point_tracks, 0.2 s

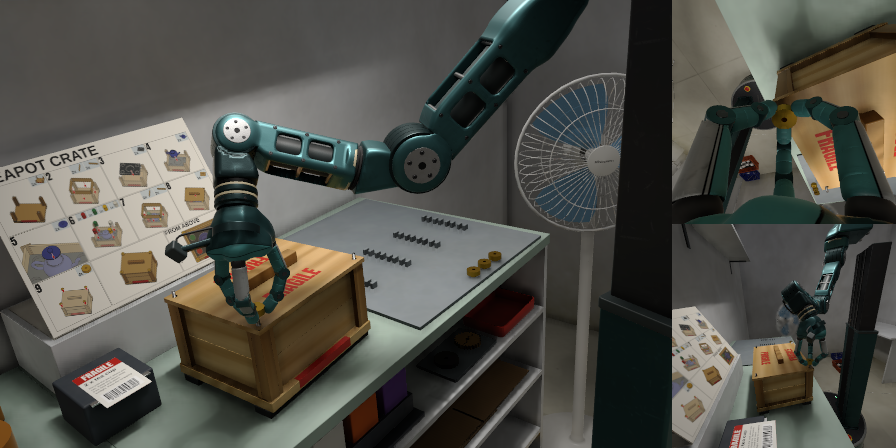R -119 123 881, 11 92 37, 2 -37 93, 20, tips 0 -17 151, 15 9 151, -17 10 151. Base. Camera 619, -11 -92 -37
0: (238.8, 231.7, 0.837)
1: (250.7, 314.6, 0.863)
2: (254.7, 300.7, 0.900)
3: (0.000, -0.017, 0.151)
4: (0.015, 0.009, 0.151)
5: (-0.017, 0.010, 0.151)
base: (0.000, 0.000, 0.000)

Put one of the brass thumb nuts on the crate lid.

0: (239.2, 233.8, 0.838)
1: (251.7, 313.9, 0.871)
2: (254.2, 305.0, 0.894)
3: (-0.001, 0.007, 0.137)
4: (-0.017, -0.006, 0.129)
5: (0.017, -0.010, 0.124)
